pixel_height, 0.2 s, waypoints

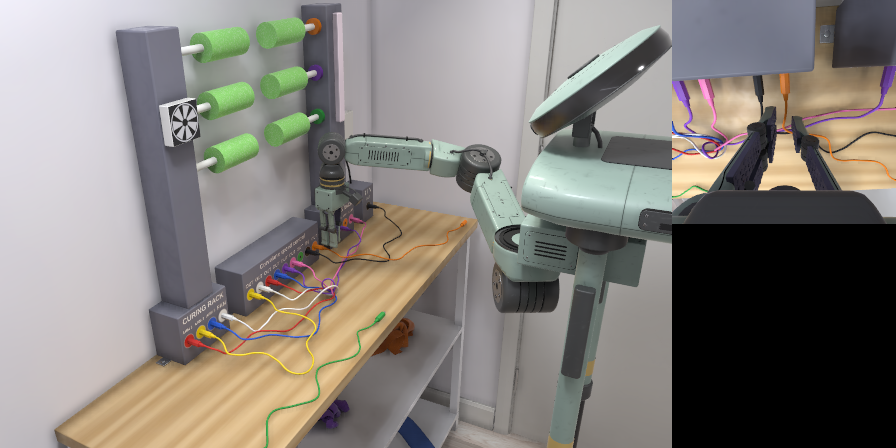R -29 663 1429, -2 100 2, 55 0 83, 19. Base. Camera 753, -1 40 92, 100 3 0

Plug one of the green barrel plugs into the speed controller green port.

R337239096499520499500 B500500500
